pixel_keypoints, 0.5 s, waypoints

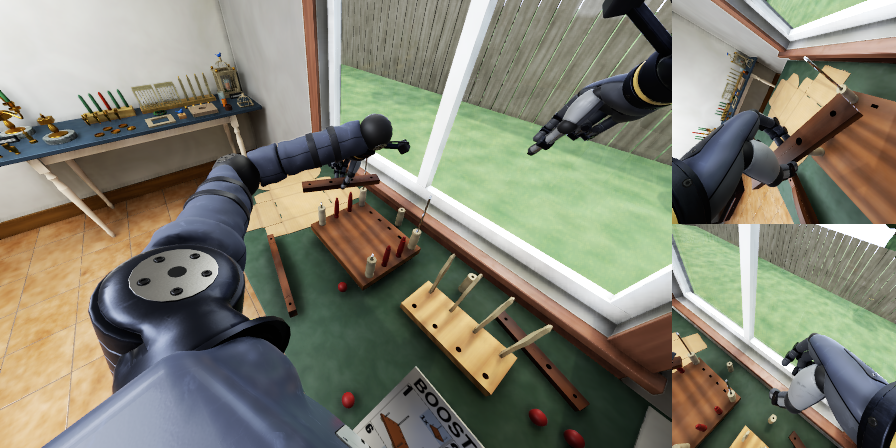R 366 -149 411, -28 46 84, 62 -59 53, 25, tips 15 19 124, 15 74 125, 6 43 74, -10 40 66, -22 39 60. L 17 -133 692, -29 71 65, 24 71 -66, 31, tips 15 -24 124, 23 -69 125, 6 -70 125, -10 -43 56, -22 -42 51. Base. Head 44 46. Camera 681, 0 -70 -71

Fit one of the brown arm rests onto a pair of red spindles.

R791275501698384497702367504t500500500i500500500m500501499r500500500l500501500 L519335552511399547505391527t501487497i500505499m499508497r500500500l500500501 B500500500
